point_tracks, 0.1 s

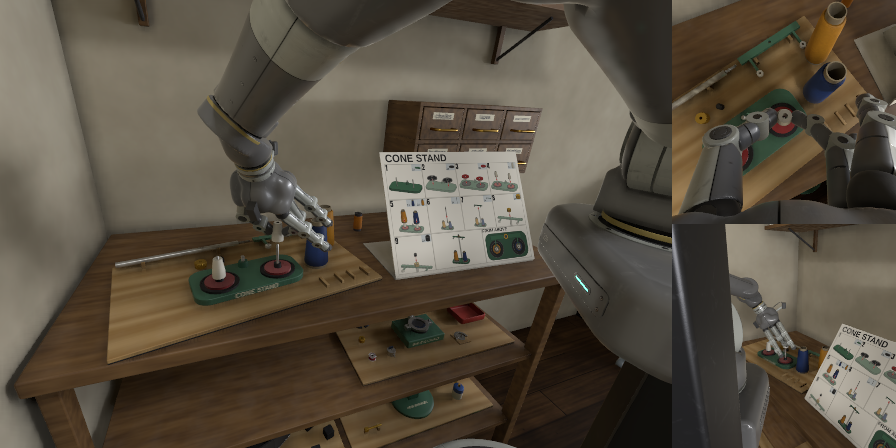R -123 8 662, 3 55 83, 99 10 -10, 16, tips 0 -20 175, 30 101 174, 0 19 178, -30 107 171. Base. Camera 1170, 5 -92 -38
0: (263.3, 190.0, 0.562)
1: (267.3, 226.2, 0.664)
2: (284.0, 227.9, 0.660)
3: (0.000, -0.020, 0.175)
4: (0.030, 0.101, 0.174)
5: (0.000, 0.019, 0.178)
6: (-0.030, 0.107, 0.171)
base: (0.000, 0.000, 0.000)

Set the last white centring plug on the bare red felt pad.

0: (262.9, 192.9, 0.563)
1: (270.5, 229.0, 0.664)
2: (280.3, 230.0, 0.662)
3: (0.000, -0.009, 0.172)
5: (0.000, 0.003, 0.172)
